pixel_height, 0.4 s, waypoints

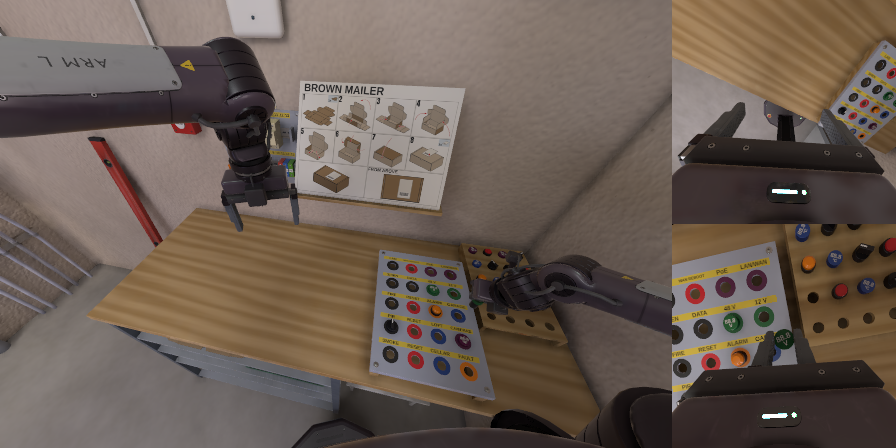R 410 594 317, 13 91 40, 95 0 -31, 27. L -148 333 357, 0 100 0, 98 0 18, 110. Base. Camera 734, 0 69 72, 100 0 0

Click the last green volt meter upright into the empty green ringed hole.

R463285129500525499473 L267220400500500500500 B500500500
